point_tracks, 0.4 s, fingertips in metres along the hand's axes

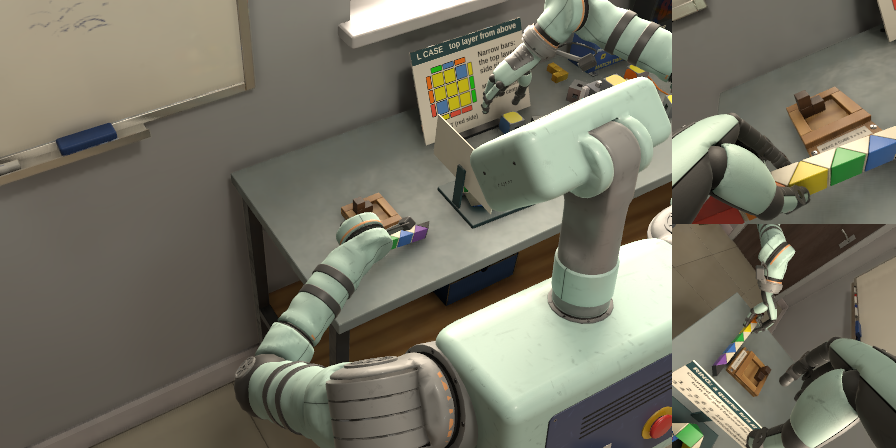R 295 -214 1358, -4 57 82, -92 30 -26, 32, tips 13 9 105, 13 70 105, 5 37 63. L 59 44 1423, 34 47 82, 58 58 -57, 6, tips 13 -26 104, 13 -51 105, 6 -37 55. Base. Camera 1850, 0 -71 -71
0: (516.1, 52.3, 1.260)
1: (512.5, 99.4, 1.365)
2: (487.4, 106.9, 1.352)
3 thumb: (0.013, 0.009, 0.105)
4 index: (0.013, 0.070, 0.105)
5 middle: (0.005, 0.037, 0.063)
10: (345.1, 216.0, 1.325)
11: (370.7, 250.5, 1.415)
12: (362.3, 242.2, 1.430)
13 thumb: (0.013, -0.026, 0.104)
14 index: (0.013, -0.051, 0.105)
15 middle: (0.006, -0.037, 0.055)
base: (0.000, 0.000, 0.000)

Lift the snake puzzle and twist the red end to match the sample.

0: (501.8, 57.3, 1.260)
1: (488.5, 106.7, 1.364)
2: (466.9, 114.2, 1.340)
5 middle: (0.005, 0.036, 0.062)
10: (343.8, 186.8, 1.310)
11: (369.9, 218.8, 1.405)
12: (364.9, 211.0, 1.416)
13 thumb: (0.014, -0.038, 0.101)
14 index: (0.015, -0.039, 0.101)
15 middle: (0.006, -0.038, 0.053)
